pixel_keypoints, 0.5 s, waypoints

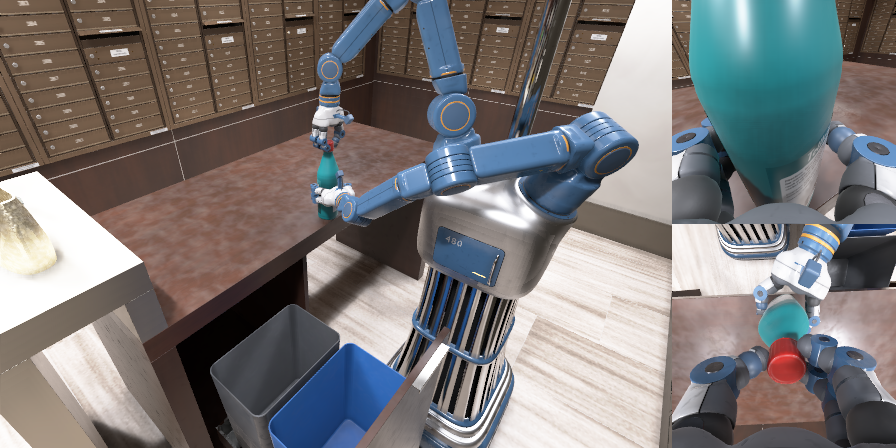R -22 -254 1125, -3 84 55, -71 37 -60, 24, tips 0 -24 115, 16 21 117, -16 23 117. L -24 -117 1213, -39 -39 83, 92 -22 33, 70, tips 0 47 116, 15 -45 117, -15 -47 117. Camera 1539, 0 -83 -56

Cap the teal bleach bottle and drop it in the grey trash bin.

R492321496496379486487378512t500515492i496488494m504484491 L507465500502444498482449502t500483497i500513498m500515498
